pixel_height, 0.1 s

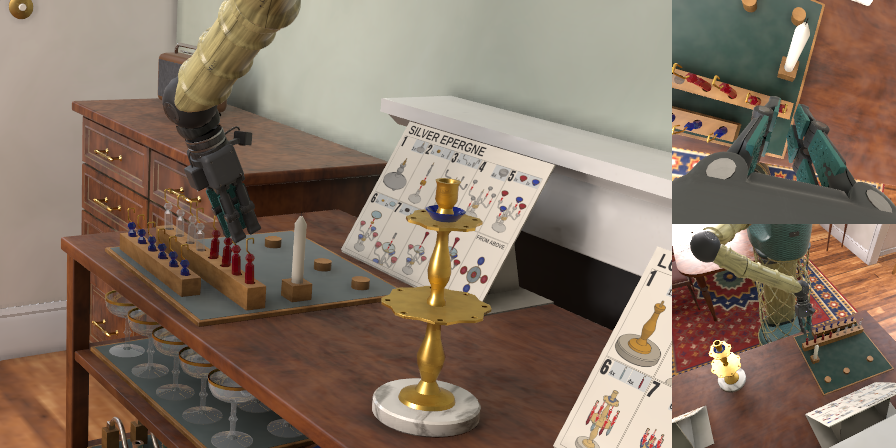R -126 501 1800, 36 91 22, 52 0 -86, 22. Base. Camera 657, 2 26 96, 100 -7 0

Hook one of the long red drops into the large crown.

R238228149500500500500 B500500500
